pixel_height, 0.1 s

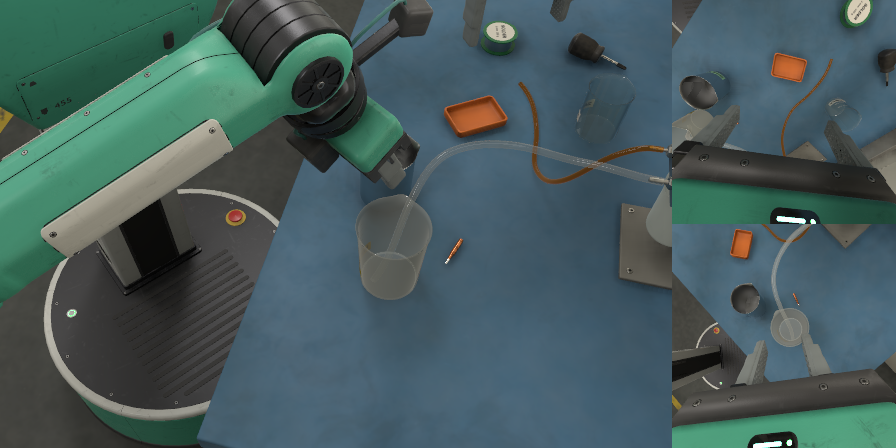R 31 504 435, 33 90 29, 67 0 -74, 44. L 210 534 675, 0 100 1, 93 0 37, 110. Camera 744, -1 81 58, 100 1 0

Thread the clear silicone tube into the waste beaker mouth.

done
